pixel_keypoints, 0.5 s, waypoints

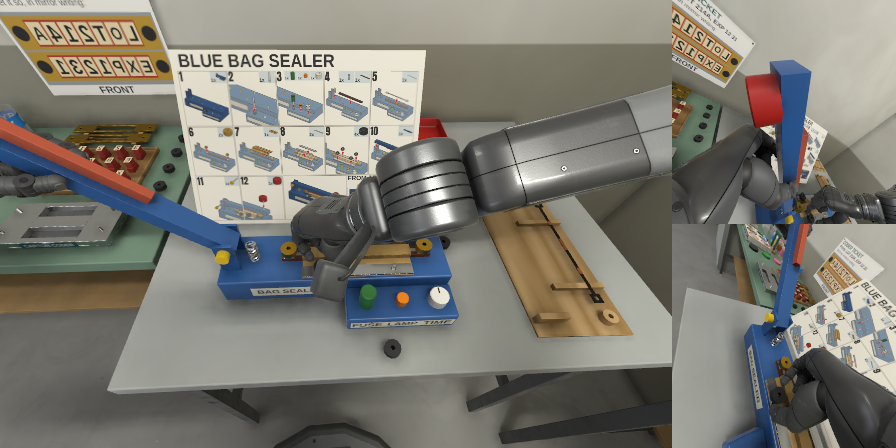R -21 57 421, -1 64 77, -78 -49 39, 18, tips 15 24 125, 15 70 125, 6 44 74, -10 40 66, -21 40 59. L -294 -61 313, 98 9 17, 4 77 -64, 16, tips 15 -25 124, 15 -66 126, 6 -45 62, -10 -43 55, -22 -41 51. Base. Head -4 40. Camera 449, 1 -64 -77

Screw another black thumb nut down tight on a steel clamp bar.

R482473505493565507477548500t500506499i500493500m500500500r500500500l500500500 L116392499223424516233406486t503486497i502515496m500500500r500500500l501501501 B500500500 E502499
